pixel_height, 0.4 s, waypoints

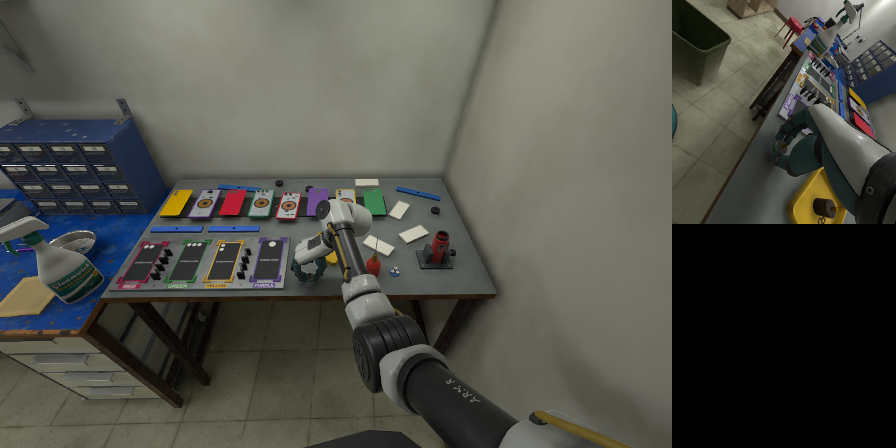R -70 649 479, -4 100 0, -100 -4 -5, 17, tips 15 30 124, 24 62 125, 6 63 125, -10 41 61, -21 40 55. Base. Head -13 42. Camera 682, 0 69 73, 100 0 0

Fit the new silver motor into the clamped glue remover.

R309272047500500500485t501514496i499495499m500493498r500501496l500501497 B500500500
